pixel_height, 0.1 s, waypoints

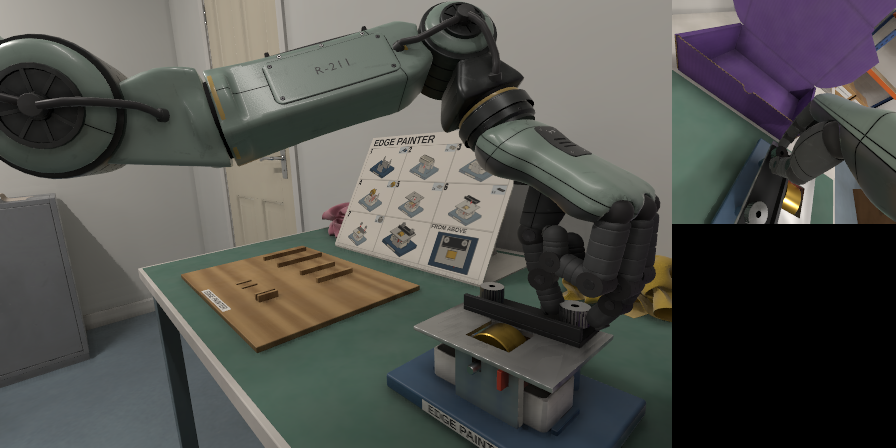R 201 151 311, -2 100 1, 59 2 -80, 7, tips 22 37 149, 21 74 149, 9 53 84, -13 50 75. Camera 251, -1 20 98, 100 7 0

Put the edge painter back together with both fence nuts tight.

R574300102500500501506t499496499i499505500m500500499r500500500
